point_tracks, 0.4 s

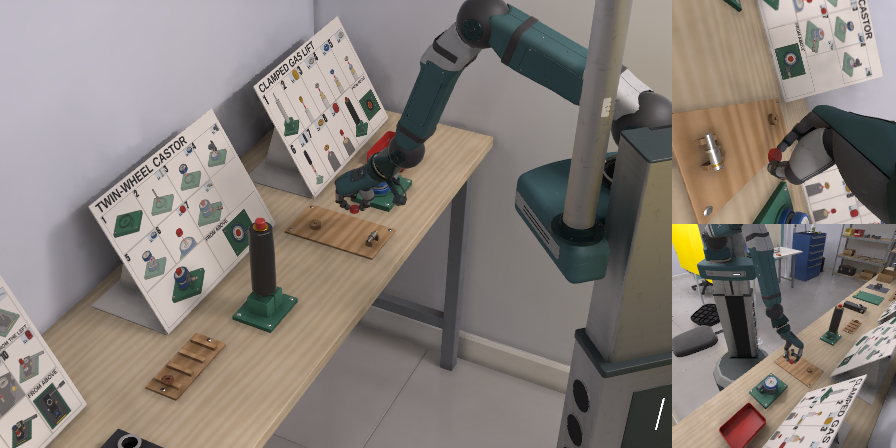R 40 -40 2301, 4 51 86, -100 -5 8, 9, tips 15 29 124, 15 62 125, 7 43 69. Base. Camera 1374, -1 -81 -59
0: (351.3, 175.5, 2.198)
1: (359.3, 205.3, 2.300)
2: (346.6, 204.6, 2.302)
3: (0.015, 0.029, 0.124)
4: (0.015, 0.062, 0.125)
5: (0.007, 0.043, 0.069)
base: (0.000, 0.000, 0.000)

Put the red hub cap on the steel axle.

0: (363.9, 140.0, 2.243)
1: (372.2, 171.2, 2.344)
2: (363.6, 170.1, 2.348)
3: (0.015, 0.033, 0.123)
4: (0.015, 0.059, 0.124)
5: (0.007, 0.043, 0.068)
